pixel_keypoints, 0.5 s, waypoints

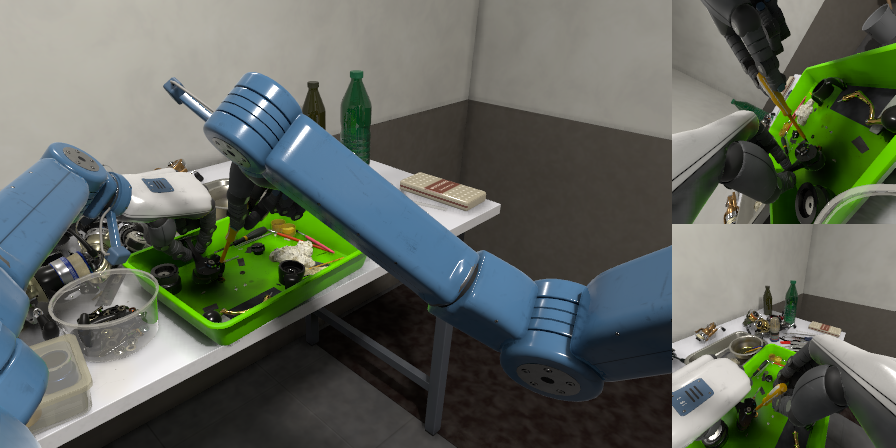R -141 -13 807, -42 64 64, 52 -40 75, 0, tips 21 52 176, 33 80 178, 8 65 173, -14 61 80, -31 59 72. L -250 43 912, -3 59 81, -77 50 -39, 0, tips 22 -52 176, 23 -78 178, 9 -64 89, -15 -61 79, -31 -59 72. Camera 492, 0 -90 -44

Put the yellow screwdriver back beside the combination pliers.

R433404502403491502411484502t505522493i496480492m500499499r499500500l501500500 L343472500353539500362531500t504475491i504524490m500500500r499499500l501500501
